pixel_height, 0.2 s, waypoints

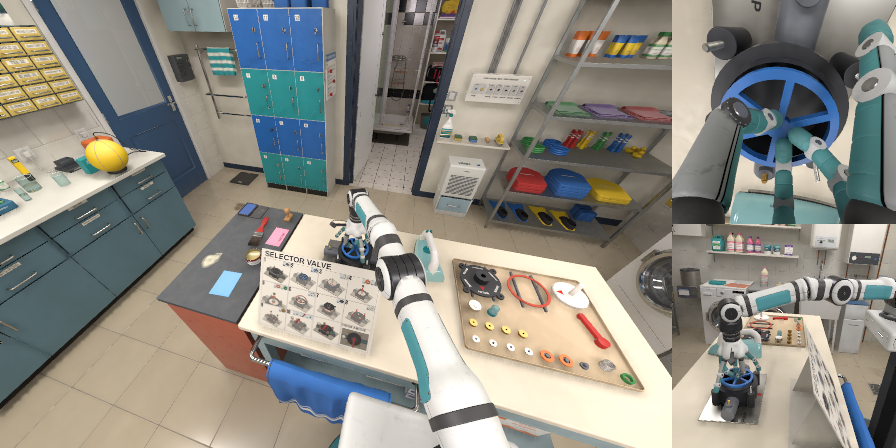R 86 764 719, 1 100 -4, 83 1 56, 16, tips 0 -16 143, 96 -31 142, 7 12 144, -11 15 144, -90 -29 145. Base. Head 15 41. Camera 860, 0 66 75, 100 0 0

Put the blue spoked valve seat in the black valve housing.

R354250060499499500485t500518488i500500500m491486489r510485490l500500500 B500501500
